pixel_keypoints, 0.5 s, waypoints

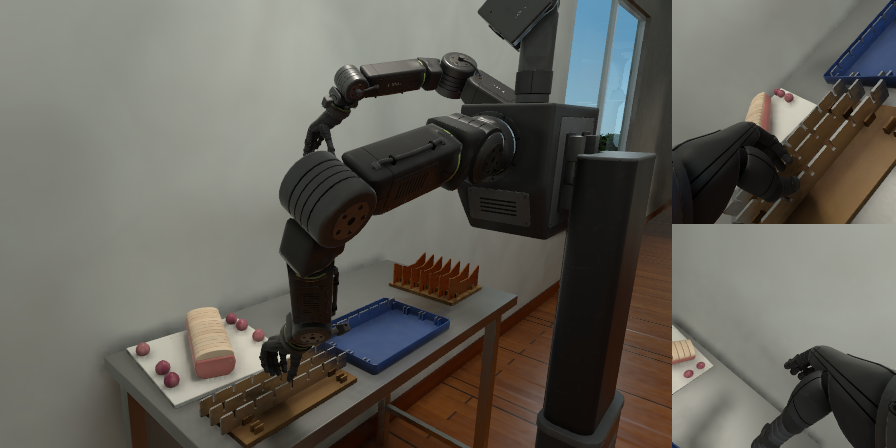R -44 -184 1182, -1 97 22, -73 -16 67, 81, tips 13 -10 103, 18 89 104, 3 90 105, -11 90 102, -24 88 86. L -101 301 906, -7 95 31, 59 29 -76, 16, tips 13 -25 105, 18 -54 105, 3 -53 105, -11 -54 102, -23 -55 92. Base. Camera 572, 2 -97 -23

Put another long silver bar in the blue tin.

R483325500496397500470393500 L453662510454744511446732505t500500500i500499500m500499500r500500500l500500500 B500500500
